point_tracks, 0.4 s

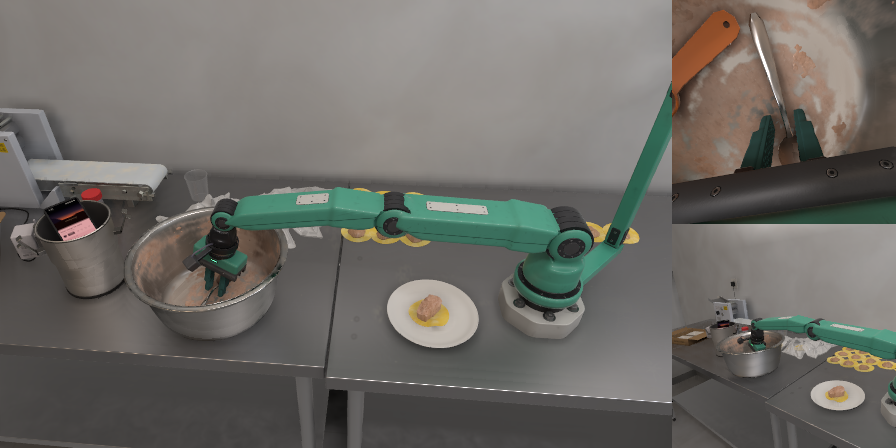R -279 148 1124, -25 76 60, -89 -42 16, 24. Camera 822, -1 -79 -61
0: (220.1, 249.1, 1.052)
1: (222.7, 290.8, 1.121)
2: (206.7, 282.5, 1.128)

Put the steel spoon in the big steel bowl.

0: (220.1, 220.6, 1.003)
1: (224.7, 266.7, 1.072)
2: (205.7, 257.2, 1.080)
